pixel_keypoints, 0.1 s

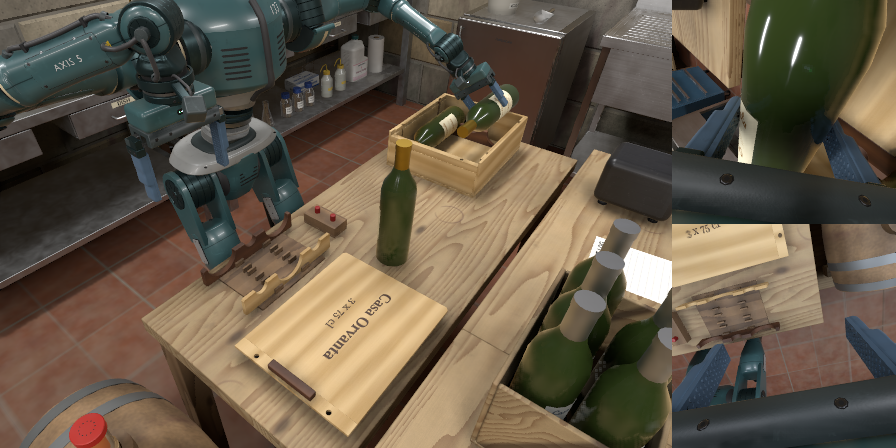R -215 -74 669, 1 78 63, -64 49 -59, 110. L 440 -331 1298, 65 69 32, -60 20 77, 74. Base. Camera 1537, 0 -77 -63

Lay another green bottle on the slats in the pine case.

R333307500387397500314453500 L627290515638346511663329517 B500500500
